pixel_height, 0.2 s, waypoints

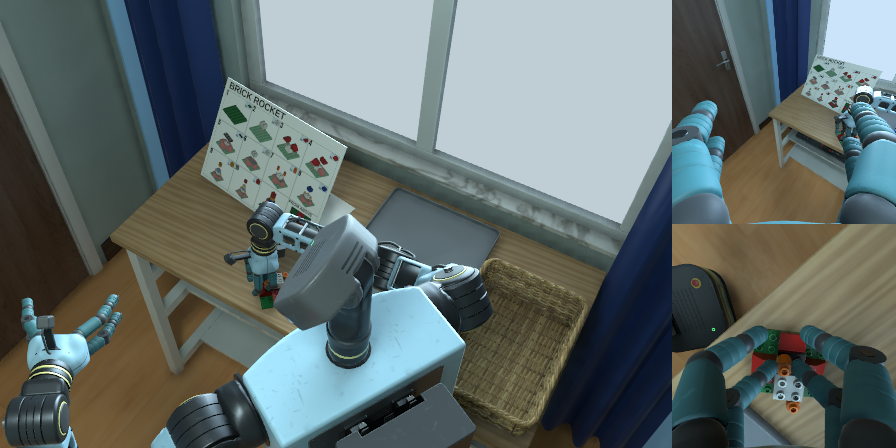R -182 1406 998, -13 99 -5, -34 0 94, 27, tips 19 -21 131, 19 22 131, -19 14 133, -19 -13 132. L -421 955 620, -10 27 96, 99 6 9, 112, tips 19 66 131, 19 -66 131, -19 -66 131, -19 66 131. Base. Camera 1467, 0 76 64, 100 0 0

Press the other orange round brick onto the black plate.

R259283059500500499501i500500500m500486495r500514495 L071311512500500500500 B499500500
